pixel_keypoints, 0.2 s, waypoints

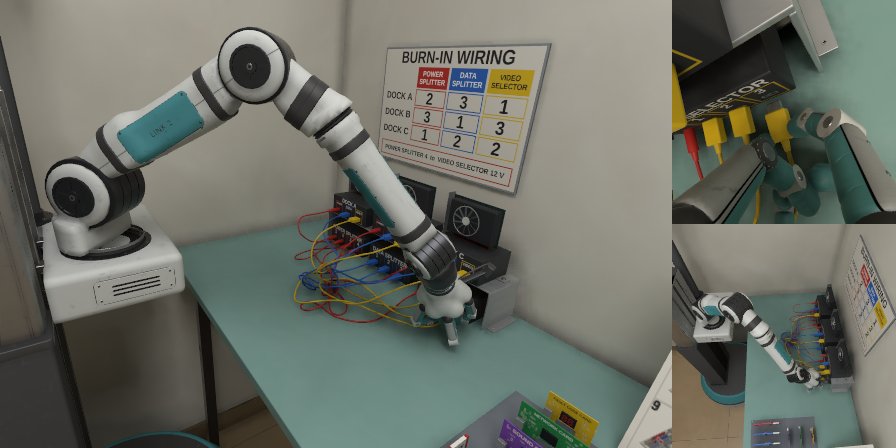R 252 202 840, 36 60 71, -58 75 -33, 39, tips 0 28 100, 14 -1 145, 16 22 108, -16 22 108, -18 -2 146. Base. Camera 1305, 6 -93 -36

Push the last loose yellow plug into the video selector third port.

R605596504620621502609650505t500499500i482501489m500500500r500500500l518503490 B500500500
